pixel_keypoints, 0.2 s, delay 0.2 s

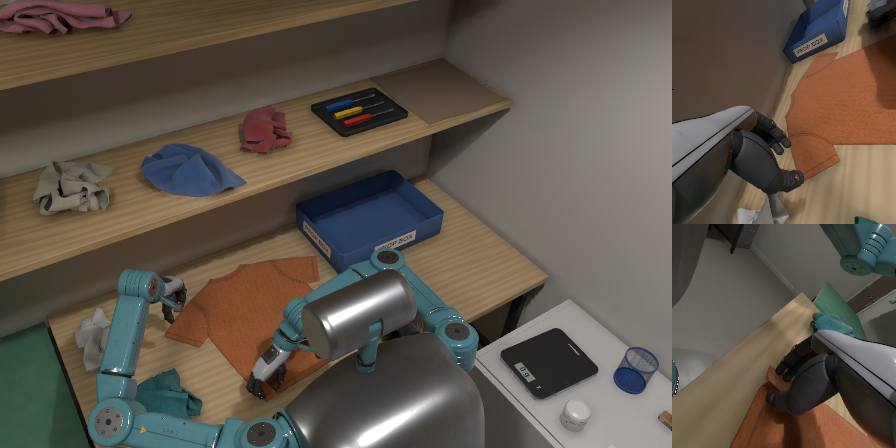R -166 410 1505, -4 76 65, -81 36 -46, 24, tips 15 27 124, 21 67 125, 4 66 125. L -399 216 1505, -4 76 65, -17 63 -75, 36, tips 15 -21 124, 21 -72 125, 4 -72 125. Base. Camera 1311, 4 -76 -65

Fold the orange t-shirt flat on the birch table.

R431701502441738503424753500t500499500i500500500m500501500 L335586545337645545346624540t500500500i500500500m500500501 B500500500
